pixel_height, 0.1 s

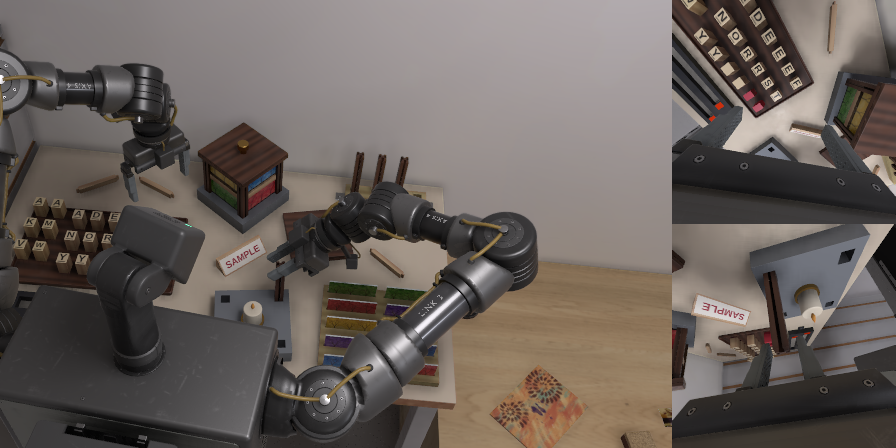R -15 1135 859, -71 70 -6, 9 0 -100, 34. L -259 1066 1003, 0 100 0, 74 0 68, 110. Base. Camera 1266, 7 76 65, 100 -10 0

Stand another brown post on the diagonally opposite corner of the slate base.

R278248175504498498500 L158181201 B500500500
